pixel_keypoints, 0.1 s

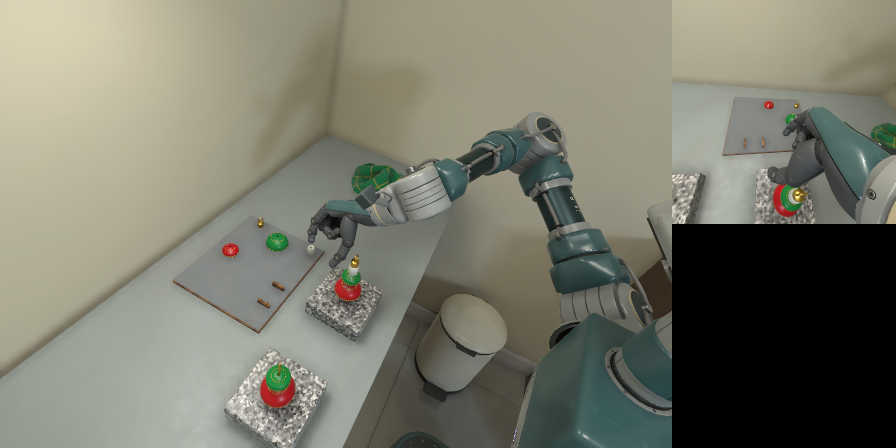R -25 47 669, -45 80 39, -60 -60 54, 37, tips 15 11 125, 15 82 125, 7 43 74, -10 40 66, -21 39 59. Camera 1429, 14 -73 -67

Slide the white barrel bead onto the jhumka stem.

R517442570496527572483504566t500500500i500500500m500500500r500500500l500500500
